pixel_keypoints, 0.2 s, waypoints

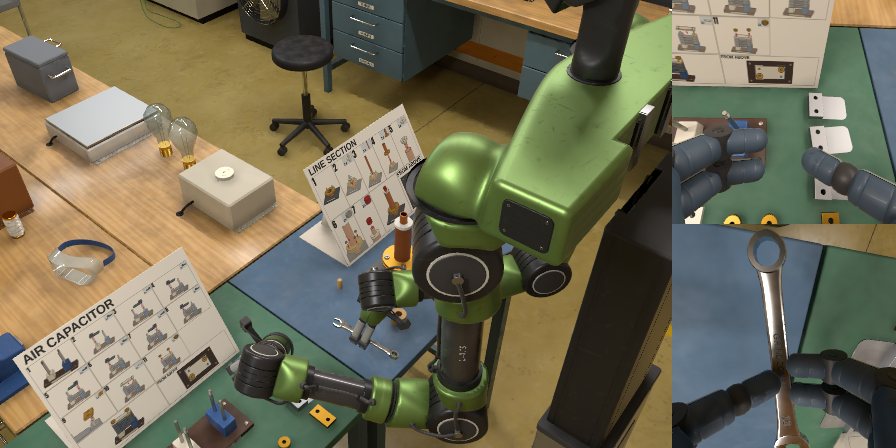R 65 266 1568, -23 73 64, -47 49 -73, 4, tips 0 -11 129, 12 10 131, -12 11 131. L -175 278 1377, -42 28 86, 73 -47 51, 23, tips 0 21 129, 12 -20 131, -12 -20 130. Base. Camera 2200, -4 -75 -66

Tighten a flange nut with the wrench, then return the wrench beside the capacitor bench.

R519608525515655524512661528t500517488i500488492m500488493 L433693500421693500405711500t500499500i500500500m500500500 B500500500
